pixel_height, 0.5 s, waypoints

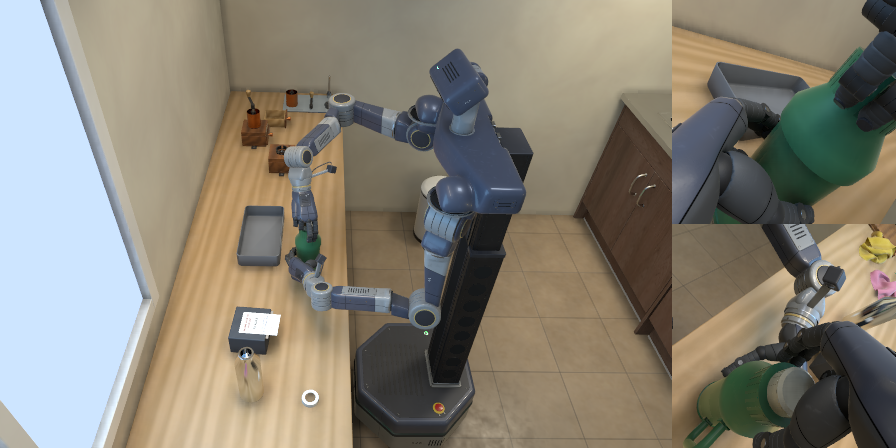R -51 1126 1206, -5 99 11, 25 11 -96, 72, tips 15 2 124, 24 89 126, 7 89 126, -10 41 61, -22 40 55. L -53 1238 1198, 27 34 90, 96 0 -29, 71, tips 15 -6 125, 23 -92 125, 5 -92 125, -10 -42 56, -22 -42 51. Base. Camera 1346, 2 67 74, 100 -3 0

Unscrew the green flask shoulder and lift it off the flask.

R307228220502600499498t500501500i500501500m500499500r500499505l500499505 L307254108500500500485t503456490i499523499m500521497r500501501l501501501 B500500500
